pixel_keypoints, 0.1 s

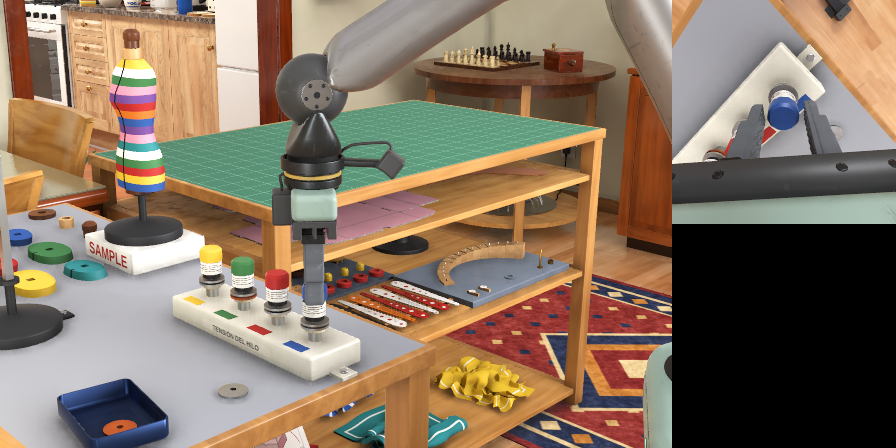R -25 71 1059, 0 96 28, 6 28 -96, 37. Base. Camera 465, 0 -96 -29

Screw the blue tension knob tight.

R476439500465581497489604504 B500500500
